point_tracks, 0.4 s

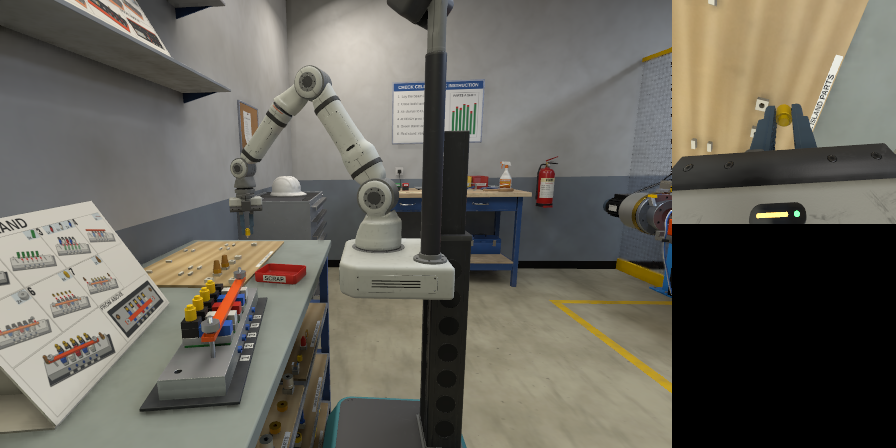R -318 25 1275, 2 98 18, 96 -7 26, 17. Base. Camera 347, -2 -98 -18
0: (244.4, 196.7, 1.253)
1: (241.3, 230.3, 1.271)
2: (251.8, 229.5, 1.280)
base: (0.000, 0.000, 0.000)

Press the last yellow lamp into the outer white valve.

0: (240.2, 198.2, 1.155)
1: (238.4, 234.5, 1.172)
2: (246.8, 233.9, 1.180)
